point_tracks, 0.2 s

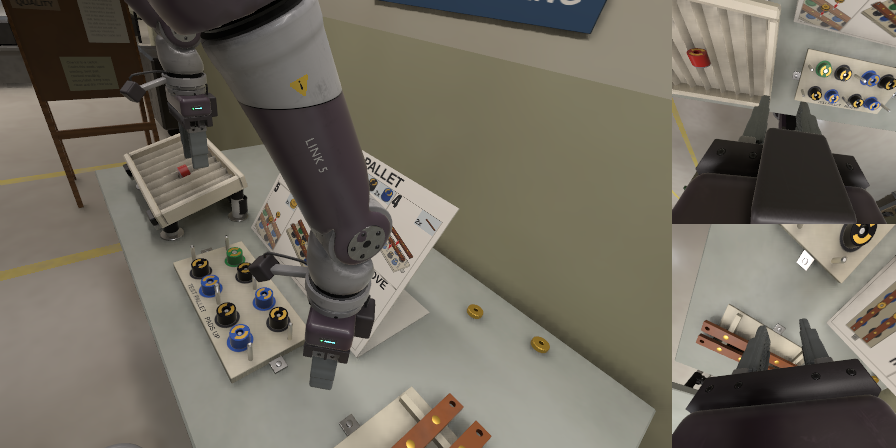R -15 179 440, -12 81 57, 12 -56 82, 43. L -274 -132 656, -11 81 58, 59 52 -62, 40. Base. Camera 514, 11 -81 -57
0: (334.4, 296.7, 0.372)
1: (320.0, 382.3, 0.415)
2: (327.1, 339.4, 0.466)
10: (185.9, 91.7, 0.587)
11: (200.2, 161.6, 0.638)
12: (189.8, 149.4, 0.675)
base: (0.000, 0.000, 0.000)

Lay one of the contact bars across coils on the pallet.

0: (344.4, 307.1, 0.367)
1: (331.4, 393.0, 0.410)
2: (332.7, 347.9, 0.462)
10: (185.6, 91.6, 0.588)
11: (199.9, 161.4, 0.638)
12: (189.6, 149.3, 0.675)
